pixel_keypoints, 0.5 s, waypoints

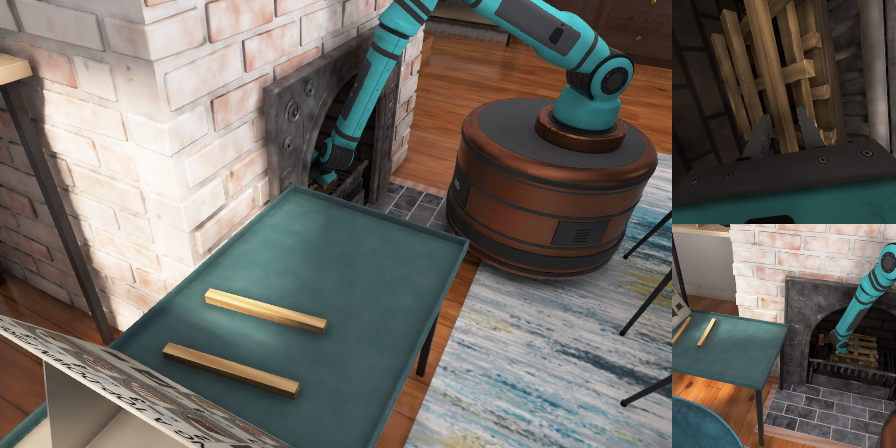R -102 -150 1577, -47 25 85, 65 75 13, 36. Base. Camera 1100, 3 -80 -60

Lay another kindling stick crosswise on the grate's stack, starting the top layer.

R491404484470415485481434485 B500500500
